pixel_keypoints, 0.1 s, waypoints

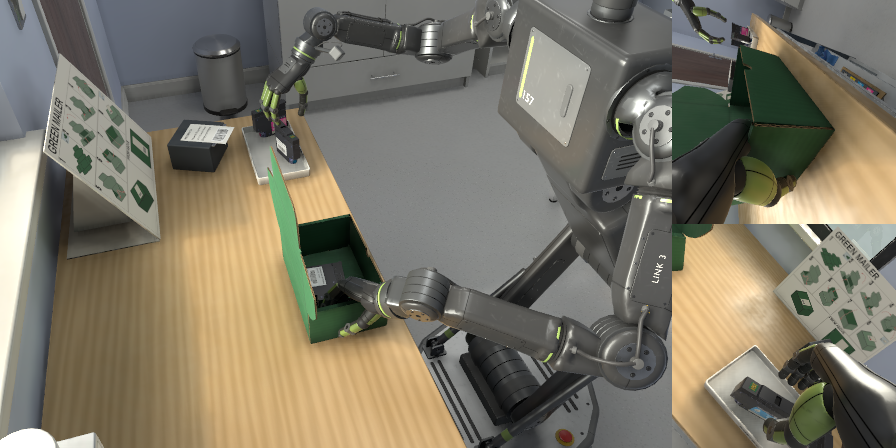R -114 -262 1374, 1 75 66, -84 37 -40, 51, tips 15 14 124, 21 80 125, 4 80 126, -13 80 121, -27 82 109. L 13 184 1022, -52 72 45, 28 64 -71, 5, tips 14 -38 124, 21 -58 124, 4 -58 125, -13 -58 122, -28 -58 109. Base. Camera 1641, -1 -75 -66

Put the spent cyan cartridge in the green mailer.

R448298522461358519441369523t500506500i500492500m500492500r500492500l500492500 L544588505508661505505649502t500483494i500505498m501506497r500503499l501501500 B500500500
